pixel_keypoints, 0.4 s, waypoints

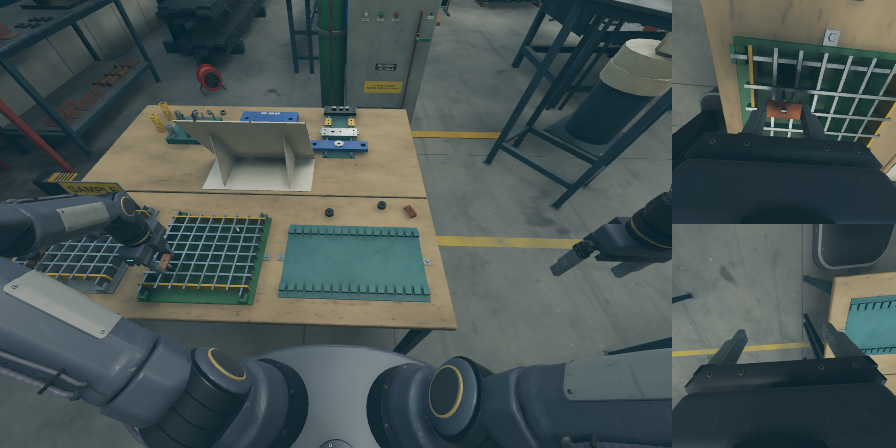R 497 90 512, 0 60 80, -100 -2 2, 110. L -477 103 725, 0 60 80, 3 -80 60, 47. Base. Camera 723, 0 -60 -80

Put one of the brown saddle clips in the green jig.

R808515500 L308525525337545518329572527 B500500500
